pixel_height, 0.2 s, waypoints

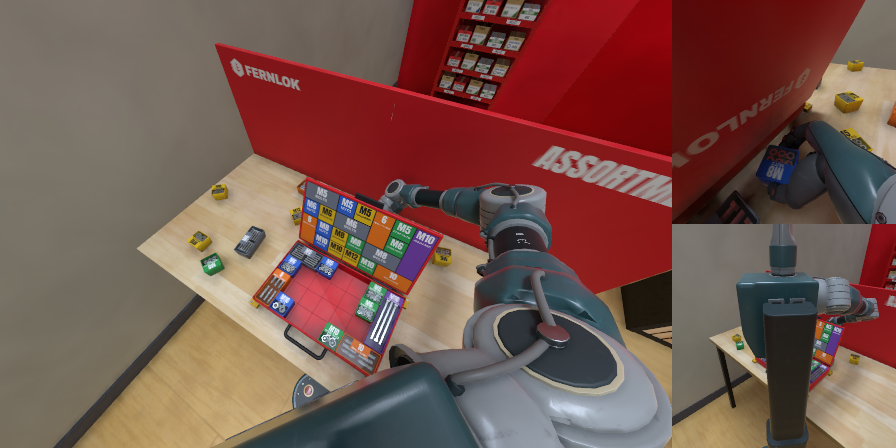R 76 666 359, -9 76 -64, -99 0 15, 48, tips 15 15 124, 23 78 125, 6 78 125, -10 41 58, -21 40 52. Base. Head -20 55. Camera 712, 0 82 57, 100 0 0

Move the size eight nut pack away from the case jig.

R369239088506503497486t502519497i499489499m500492498r500500500l500501499 B500500500
